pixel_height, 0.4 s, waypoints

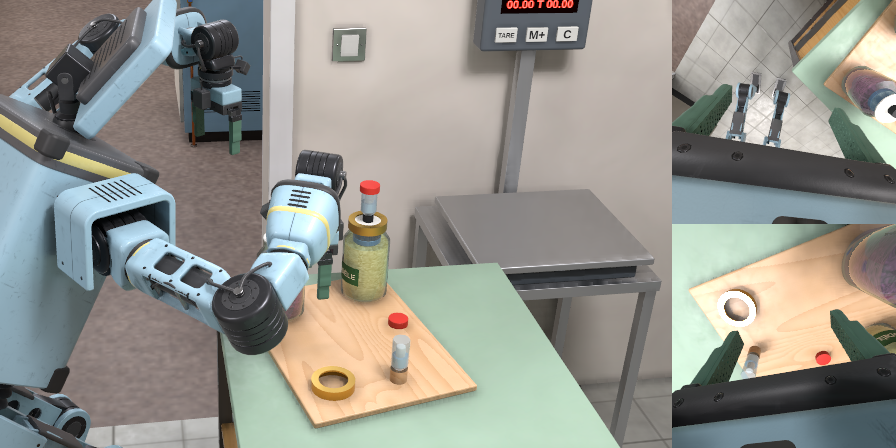R -2 916 1547, -1 100 1, -29 -1 96, 99. L -212 799 1887, 0 100 0, 67 0 -74, 110. Base. Camera 1103, 2 46 89, 100 -4 0

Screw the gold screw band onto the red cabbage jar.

R333340109499488500500 L215138304
